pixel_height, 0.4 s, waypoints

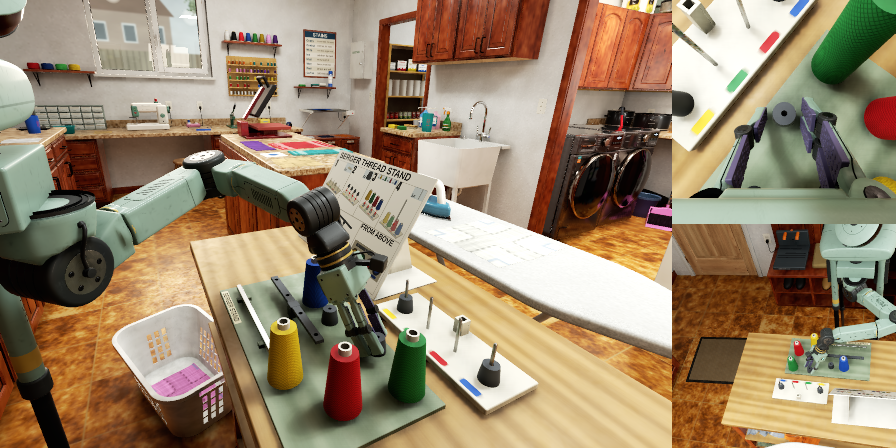R 76 411 526, 45 87 -21, -42 0 -91, 43. Base. Camera 448, 1 36 93, 100 -2 0

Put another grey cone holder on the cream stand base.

R373335038500500500457 B500500500
